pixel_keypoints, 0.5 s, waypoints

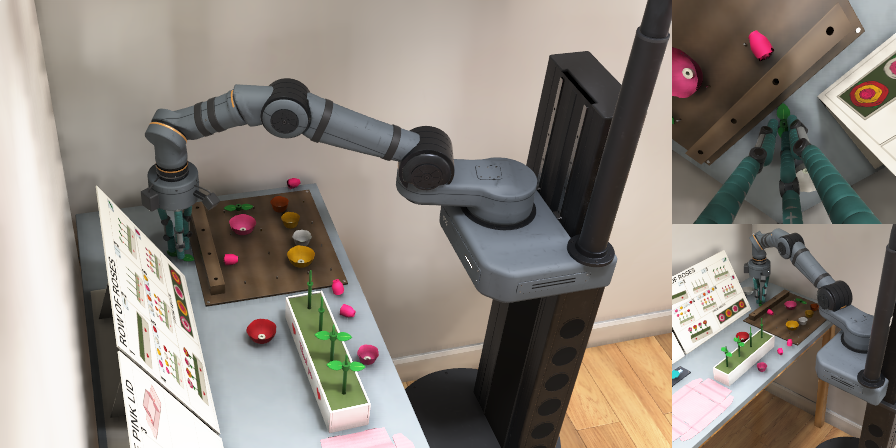R -333 50 1989, -4 77 64, 28 62 -73, 18. Base. Camera 1332, 5 -77 -63

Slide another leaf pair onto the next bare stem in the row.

R340475504 B500500500
